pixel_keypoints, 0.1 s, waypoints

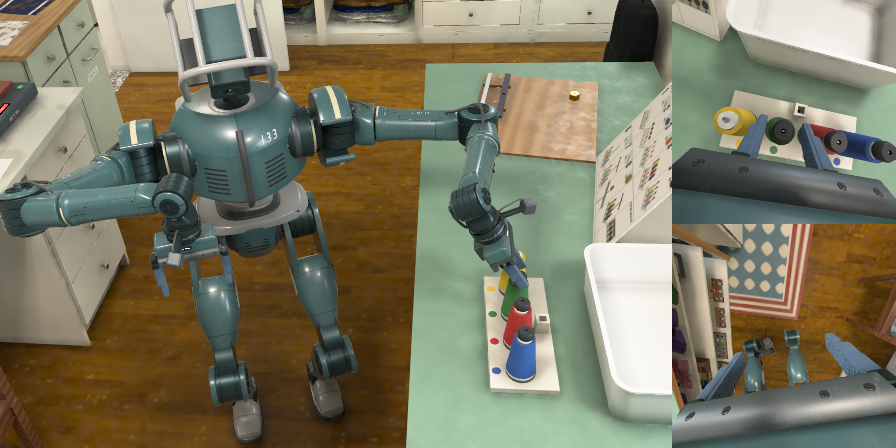R -267 112 1410, 7 77 63, -97 20 -14, 110. L 369 99 1473, 57 67 47, -11 63 -77, 46. Base. Camera 1168, -7 -77 -63

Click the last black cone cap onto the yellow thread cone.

R348514500 L651509498681585499678551499 B500500500
